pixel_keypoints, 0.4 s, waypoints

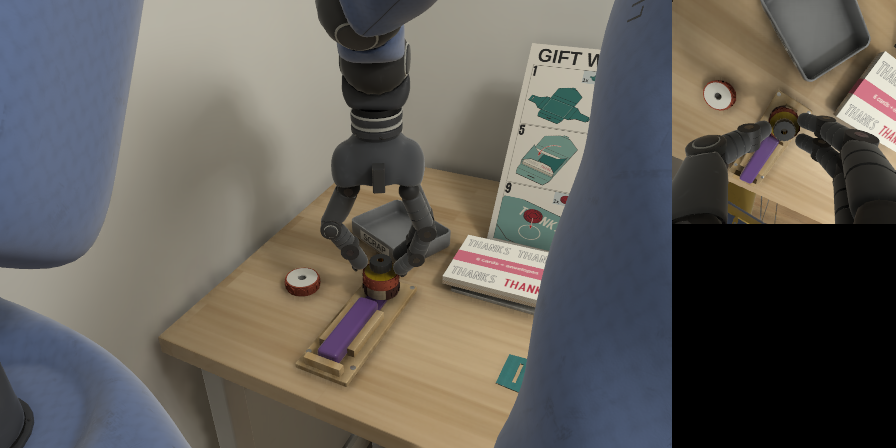R 58 41 831, 6 84 53, 100 -4 -5, 33, tips 0 -28 176, 15 27 178, -15 27 178. Camera 553, -6 -84 -53

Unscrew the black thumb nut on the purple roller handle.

R541424502528531523558557481t500500500i500500500m500500500
